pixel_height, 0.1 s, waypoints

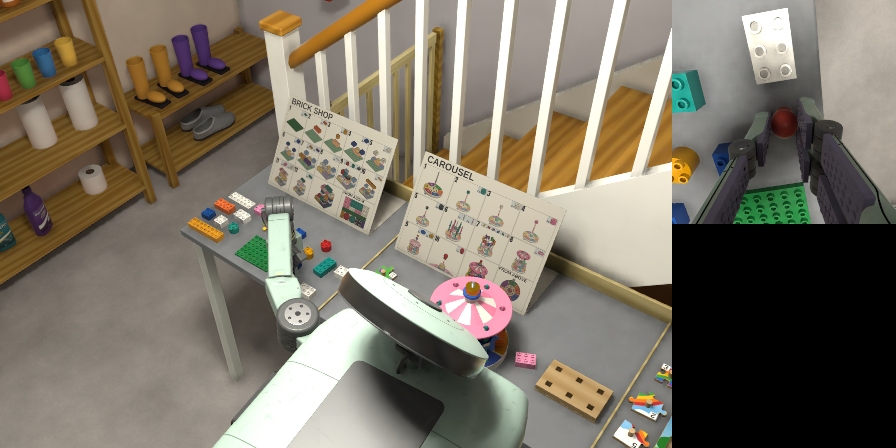R -219 1414 1347, 0 100 0, -76 0 -65, 21. Base. Camera 1448, -4 67 74, 100 6 0

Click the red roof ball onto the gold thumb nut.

R294263082501501500491 B500500500
